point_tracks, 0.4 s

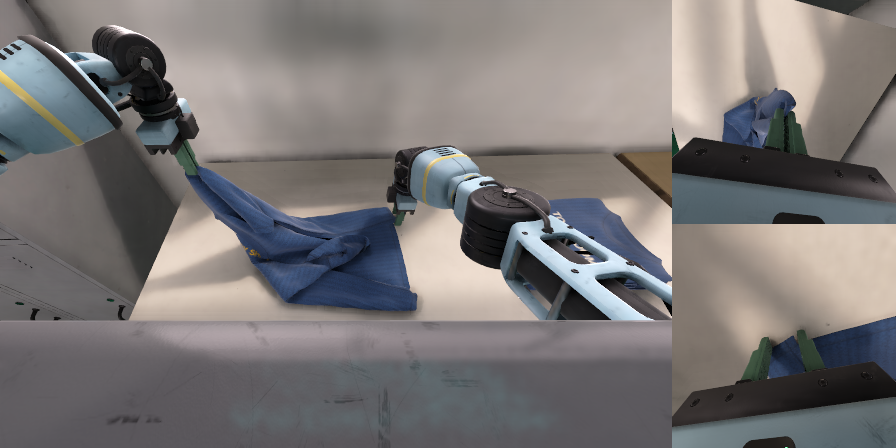R 189 -24 801, 0 61 79, -1 79 -61, 37. L -306 -120 551, 0 62 78, -1 -78 62, 3. Base. Head 0 52. Camera 1432, 0 -62 -79
0: (404.6, 187.2, 0.706)
1: (395.0, 208.3, 0.819)
2: (397.5, 222.5, 0.784)
10: (160.9, 112.4, 0.457)
11: (192.7, 162.9, 0.559)
12: (189.0, 170.0, 0.544)
base: (0.000, 0.000, 0.000)
head: (0.000, 0.908)

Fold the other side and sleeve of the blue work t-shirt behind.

0: (404.6, 188.7, 0.709)
1: (395.3, 210.6, 0.818)
2: (397.3, 222.4, 0.789)
10: (160.8, 112.2, 0.457)
11: (192.5, 162.9, 0.558)
12: (189.0, 169.8, 0.544)
